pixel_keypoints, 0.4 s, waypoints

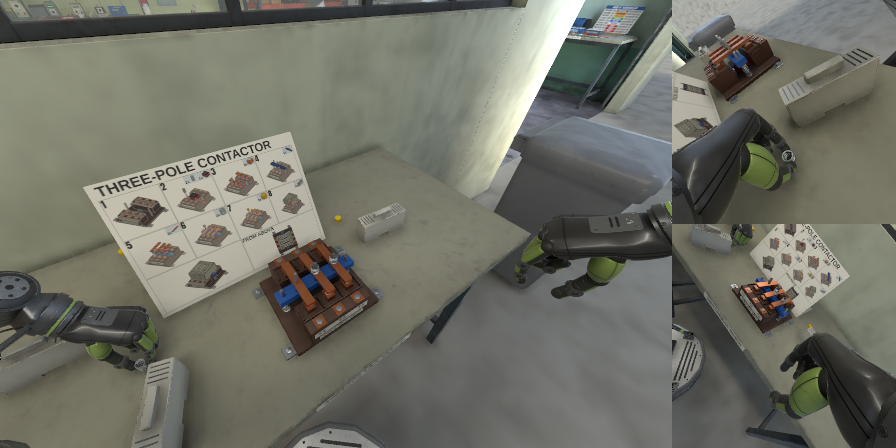R 304 89 371, 0 72 69, -86 -36 37, 18, tips 15 24 124, 15 70 125, 6 44 74, -10 40 66, -21 39 60. L -369 261 474, 7 85 52, -95 21 -21, 5, tips 15 -32 124, 16 -60 125, 7 -44 71, -10 -40 63, -21 -39 57. Base. Camera 534, 0 -72 -69

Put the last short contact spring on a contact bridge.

R762502501716595503690580498t500500500i500499500m500500500r500500500l500500500 L276626477305694482317689479t501494498i500505498m500500496r500500496l500499497 B500500500
